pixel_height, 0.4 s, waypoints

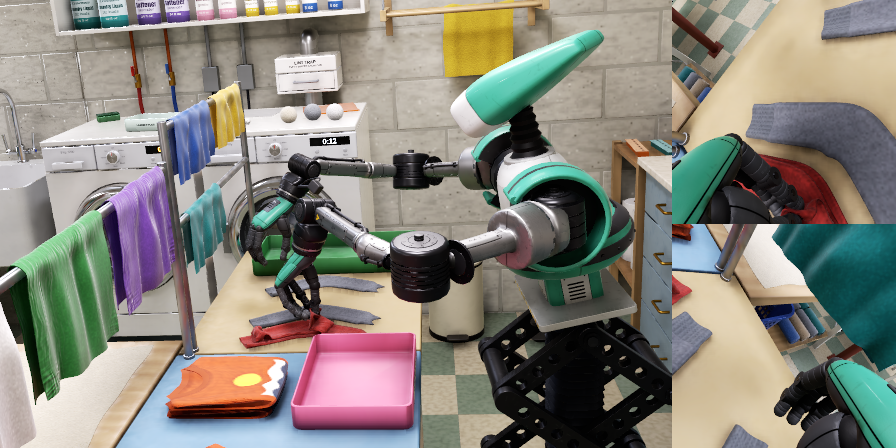R -190 584 1706, 0 100 -1, -90 0 -44, 33, tips 15 23 124, 21 71 125, 4 71 125, -12 72 122, -27 74 109. L -100 626 1481, 29 95 -13, 87 -32 -38, 0, tips 14 -37 125, 24 -49 125, 5 -49 126, -13 -47 122, -28 -49 109. Base. Camera 675, -2 29 96, 100 8 0

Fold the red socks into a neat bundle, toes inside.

R272256091500500500499t500500500i500499500m500500500r500500500l500500500 L306317031497499494501t503477491i496513494m499507496r500500500l500500500 B500500500
